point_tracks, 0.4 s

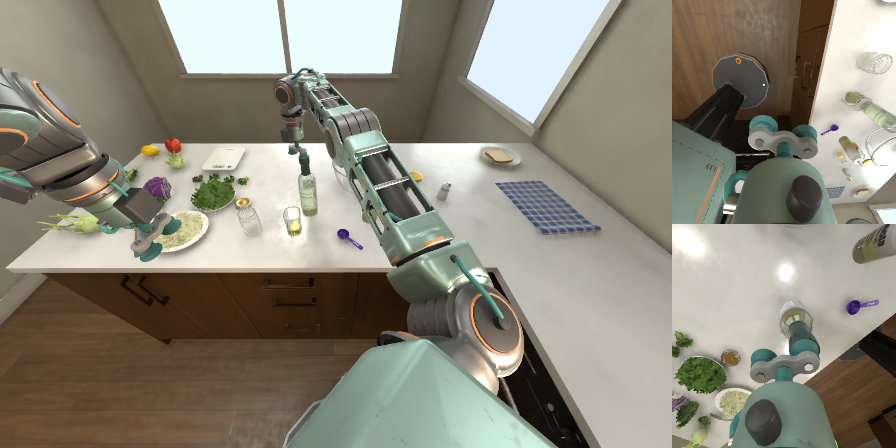R -128 -235 768, 1 69 72, 83 39 -39, 0. L -273 24 355, 13 62 77, 20 -78 60, 40. Camera 1563, 0 -69 -72
0: (292.1, 116.9, 0.682)
1: (294.9, 152.6, 0.772)
2: (299.5, 154.3, 0.764)
10: (86.0, 179.0, 0.263)
11: (172.9, 223.4, 0.373)
12: (147.7, 254.8, 0.338)

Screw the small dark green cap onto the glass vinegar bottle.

0: (292.7, 116.7, 0.682)
1: (294.7, 152.1, 0.773)
2: (299.3, 153.8, 0.766)
10: (86.1, 179.1, 0.263)
11: (172.9, 223.4, 0.373)
12: (147.7, 254.8, 0.338)
